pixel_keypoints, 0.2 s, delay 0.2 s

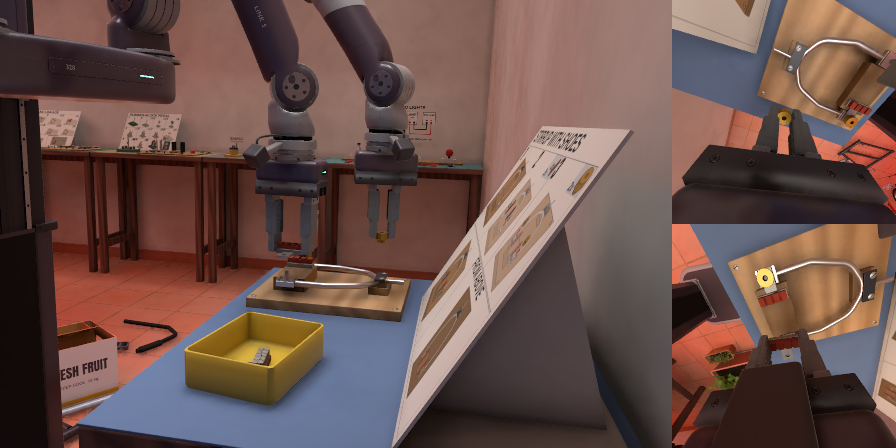R -66 29 849, -3 98 17, 95 8 -30, 41. L 73 8 917, -4 98 18, -100 -3 -1, 18. Base. Camera 267, 3 -98 -18

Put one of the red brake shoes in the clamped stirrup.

R456417506448537498462538515 L549393499539506500551507499 B500500500
